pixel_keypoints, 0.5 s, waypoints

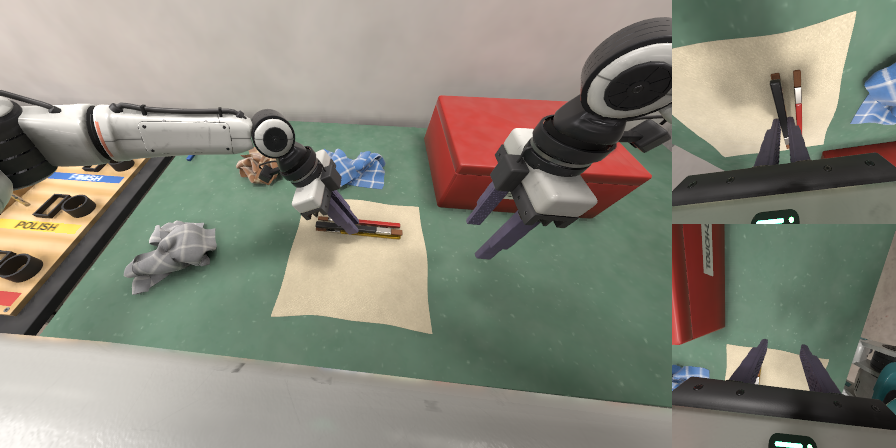R 253 19 411, 0 58 82, -11 81 -57, 60. L 36 2 533, 52 55 66, 12 -81 58, 14. Base. Head 6 54. Camera 1269, 0 -58 -81

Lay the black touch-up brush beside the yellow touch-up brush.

R688443500 L485452509515495504514509511 B500500500
